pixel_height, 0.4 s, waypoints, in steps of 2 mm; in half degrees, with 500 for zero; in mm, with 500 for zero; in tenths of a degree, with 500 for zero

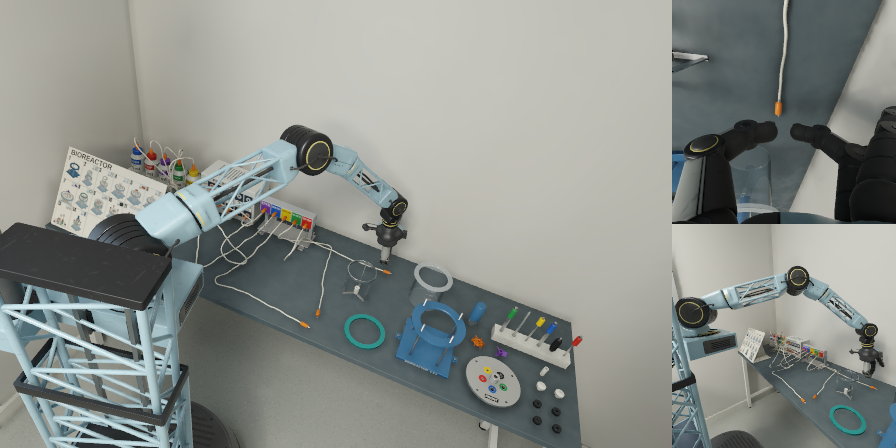R 402 1128 1251, 19 98 7, 28 -13 95, 15, tips 0 -20 158, 30 124 158, 0 18 160, -30 120 161. Base. Camera 2015, 11 62 78, 98 -17 0

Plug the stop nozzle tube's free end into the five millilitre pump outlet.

R386257439500501499499t500500500i500502498m500500500r500507494 B500500500
